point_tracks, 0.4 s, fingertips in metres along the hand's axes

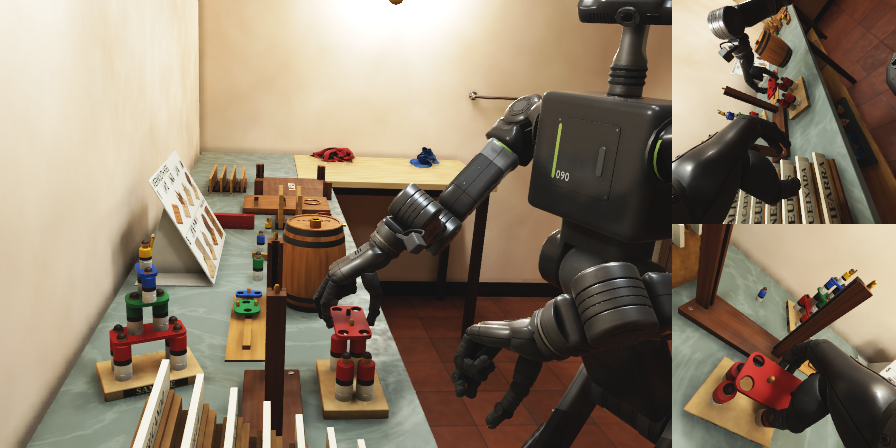R 23 166 1087, -5 96 28, -100 -2 -9, 55, tips 14 10 124, 24 80 125, 6 81 125, -10 43 56, -22 42 51. L 180 221 776, -40 89 22, 36 38 -85, 42, tips 15 -18 125, 24 -75 125, 6 -76 126, -10 -40 66, -21 -40 59. Base. Camera 602, 5 -96 -28
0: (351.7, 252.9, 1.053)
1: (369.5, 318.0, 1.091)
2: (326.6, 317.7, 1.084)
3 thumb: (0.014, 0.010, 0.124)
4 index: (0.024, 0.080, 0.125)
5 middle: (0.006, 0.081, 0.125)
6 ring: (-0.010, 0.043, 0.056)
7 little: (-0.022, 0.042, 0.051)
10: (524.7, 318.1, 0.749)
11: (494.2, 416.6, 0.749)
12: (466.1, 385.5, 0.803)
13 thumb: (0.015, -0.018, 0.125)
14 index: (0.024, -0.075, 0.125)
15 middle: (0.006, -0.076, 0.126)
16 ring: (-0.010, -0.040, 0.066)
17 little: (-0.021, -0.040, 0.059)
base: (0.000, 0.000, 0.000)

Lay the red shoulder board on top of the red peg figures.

0: (356.1, 256.3, 1.044)
1: (369.5, 321.8, 1.081)
2: (334.8, 321.6, 1.075)
3 thumb: (0.015, 0.024, 0.123)
4 index: (0.023, 0.073, 0.124)
5 middle: (0.006, 0.074, 0.124)
7 little: (-0.021, 0.042, 0.051)
10: (524.5, 317.8, 0.750)
11: (494.0, 416.4, 0.749)
12: (465.9, 385.3, 0.803)
13 thumb: (0.015, -0.017, 0.125)
17 little: (-0.021, -0.040, 0.060)
